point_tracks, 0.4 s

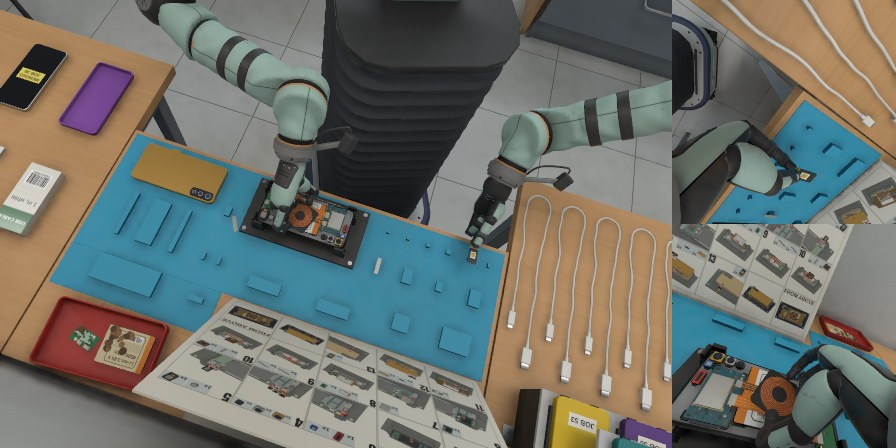R -62 -14 741, 20 51 83, -59 74 -31, 27, tips 14 12 91, 13 66 91, 5 37 55. L 241 33 742, -45 84 -30, 13 -28 -95, 0, tips 14 -35 104, 15 -44 105, 5 -38 52. Base. Camera 724, 8 -36 -93
0: (277.1, 172.7, 0.641)
1: (307.4, 205.2, 0.748)
2: (290.6, 225.3, 0.734)
3: (0.014, 0.012, 0.091)
4: (0.013, 0.066, 0.091)
5: (0.005, 0.037, 0.055)
10: (497.2, 185.9, 0.779)
11: (476.5, 241.0, 0.733)
12: (471.5, 243.7, 0.752)
13: (0.014, -0.035, 0.104)
14: (0.015, -0.044, 0.105)
15: (0.005, -0.038, 0.052)
base: (0.000, 0.000, 0.000)

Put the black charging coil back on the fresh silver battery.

0: (275.9, 175.2, 0.642)
1: (304.2, 207.2, 0.749)
2: (294.7, 222.1, 0.739)
3: (0.013, 0.015, 0.091)
4: (0.013, 0.064, 0.091)
5: (0.005, 0.037, 0.057)
10: (497.1, 185.9, 0.779)
11: (476.5, 241.0, 0.733)
12: (471.4, 243.7, 0.752)
13: (0.016, -0.043, 0.101)
14: (0.016, -0.034, 0.101)
